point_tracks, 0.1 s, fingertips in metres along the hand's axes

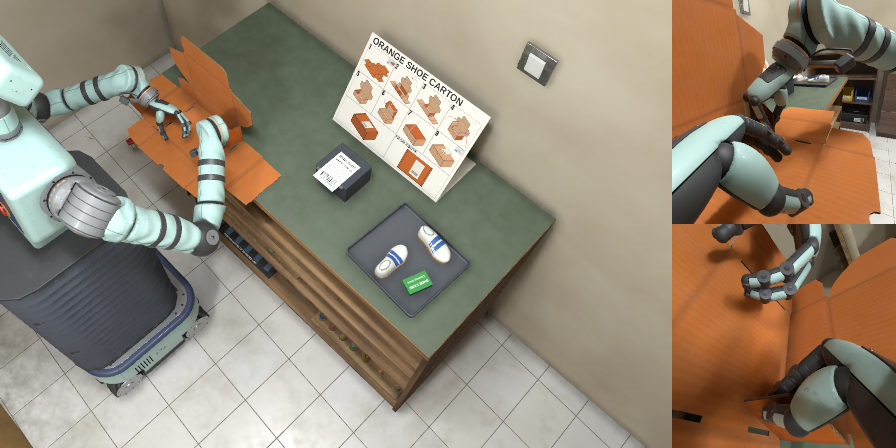R -338 -253 1782, 19 37 91, -36 -84 41, 0, tips 12 23 104, 17 32 102, 4 34 102. L -474 -259 1761, 14 94 31, -99 12 9, 42, tips 13 -15 104, 18 -68 106, 3 -71 105. Base. Camera 1503, 4 -47 -88
0: (205.4, 116.1, 1.672)
1: (221.9, 140.2, 1.778)
2: (220.0, 134.9, 1.786)
3 thumb: (0.012, 0.023, 0.104)
4 index: (0.017, 0.032, 0.102)
5 middle: (0.004, 0.034, 0.102)
10: (164.1, 93.4, 1.724)
11: (163.2, 136.0, 1.764)
12: (183.6, 133.3, 1.759)
13 thumb: (0.013, -0.015, 0.104)
14 index: (0.018, -0.068, 0.106)
15 middle: (0.003, -0.071, 0.105)
base: (0.000, 0.000, 0.000)

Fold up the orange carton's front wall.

0: (206.6, 117.6, 1.679)
1: (222.7, 141.8, 1.784)
2: (220.8, 136.4, 1.792)
3 thumb: (0.022, 0.050, 0.093)
4 index: (0.014, 0.019, 0.093)
5 middle: (0.005, 0.026, 0.097)
10: (157.2, 100.4, 1.741)
11: (155.6, 143.7, 1.751)
12: (178.3, 138.6, 1.748)
13 thumb: (0.013, -0.009, 0.104)
14 index: (0.018, -0.070, 0.105)
15 middle: (0.004, -0.071, 0.105)
